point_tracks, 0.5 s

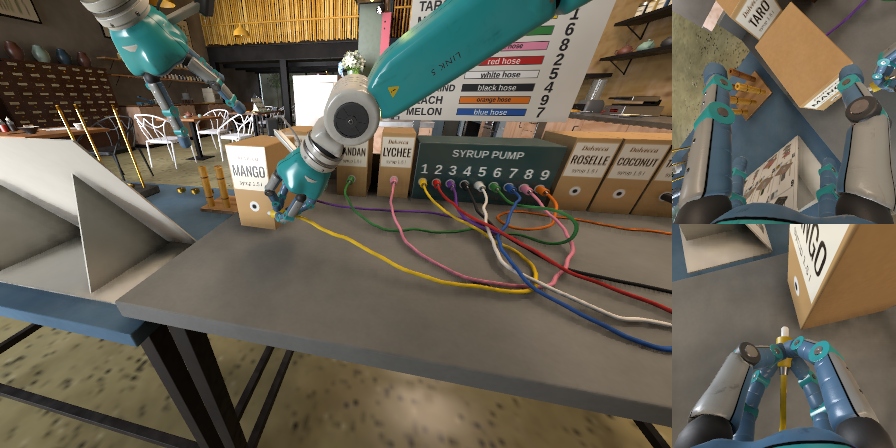R -101 -30 436, -58 53 62, 81 24 54, 6, tips 0 -3 121, 6 0 121, 0 17 122, -16 0 122. L -220 -194 394, 17 39 91, 97 12 -23, 124, tips 0 69 125, 71 0 125, 0 -69 125, -71 0 125. Base. Head -9 28. Camera 246, 0 -89 -46
0: (313.5, 160.5, 0.361)
1: (272.2, 204.5, 0.428)
2: (285.8, 208.5, 0.443)
3: (0.000, -0.003, 0.121)
4: (0.006, 0.000, 0.121)
5: (0.000, 0.017, 0.122)
6: (-0.016, 0.000, 0.122)
10: (132.7, 20.8, 0.285)
11: (239.2, 105.4, 0.378)
12: (165.3, 104.7, 0.411)
13: (0.000, 0.069, 0.125)
14: (0.071, 0.000, 0.125)
15: (0.000, -0.069, 0.125)
16: (-0.071, 0.000, 0.125)
base: (0.000, 0.000, 0.000)
head: (-0.154, 0.481)

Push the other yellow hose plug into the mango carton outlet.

0: (310.4, 158.8, 0.353)
1: (271.1, 203.2, 0.424)
2: (281.7, 206.8, 0.434)
3: (0.000, 0.014, 0.108)
4: (-0.021, 0.000, 0.099)
5: (0.000, -0.011, 0.103)
6: (0.012, 0.000, 0.103)
10: (129.6, 14.4, 0.280)
11: (235.0, 100.3, 0.373)
12: (168.9, 102.4, 0.404)
13: (0.000, 0.060, 0.123)
14: (0.061, 0.000, 0.123)
15: (0.000, -0.060, 0.123)
16: (-0.061, 0.000, 0.123)
head: (-0.152, 0.481)
